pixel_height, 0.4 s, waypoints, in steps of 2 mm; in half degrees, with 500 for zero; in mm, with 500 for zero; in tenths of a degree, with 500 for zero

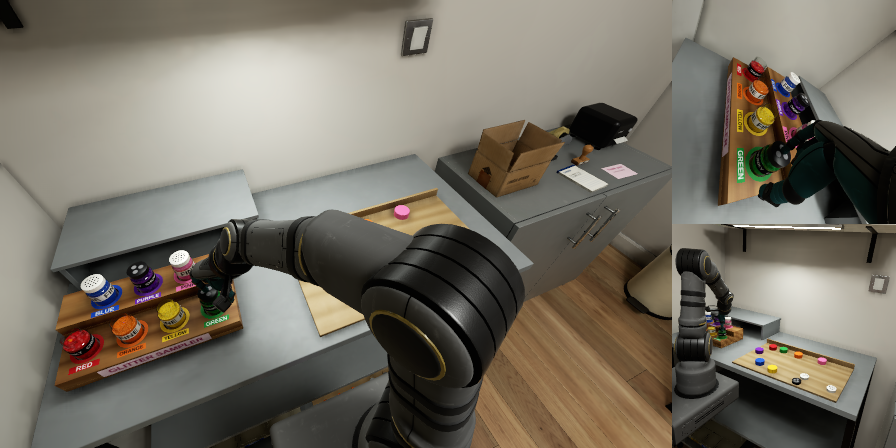R -235 527 331, -1 100 1, -93 -1 37, 30, tips 13 10 105, 13 69 105, 5 36 62. Base. Camera 1485, 0 71 70, 100 0 0

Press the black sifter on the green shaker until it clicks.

R219297471499500499501t500501500i500499500m500500500 B500500500
